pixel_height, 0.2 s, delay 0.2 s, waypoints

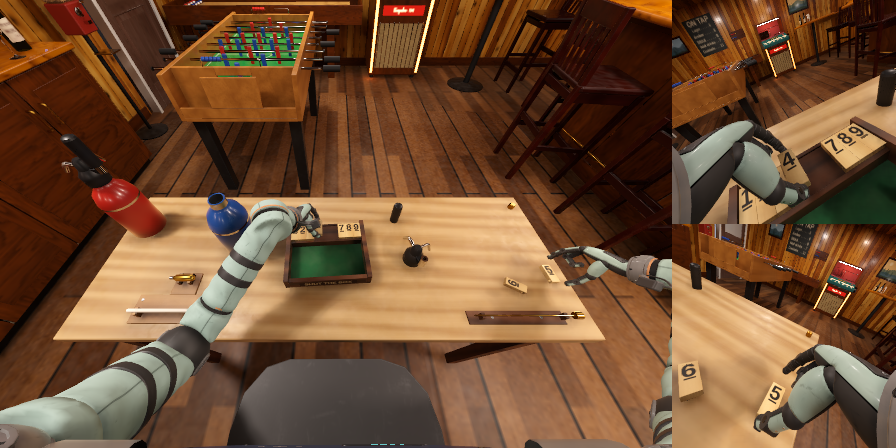R 586 538 257, -41 91 0, -1 0 100, 41, tips 13 3 105, 13 77 106, 5 37 62. L -54 520 383, 42 91 2, 6 0 -100, 30, tips 13 -10 104, 13 -67 105, 6 -37 53. Base. Head 0 46. Camera 581, 0 80 60, 100 0 0

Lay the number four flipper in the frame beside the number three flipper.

R560268043500500501501t500500500i500500500m500500499 L317226056500502501485t500488499i501512499m500501501 B500499500 E500500
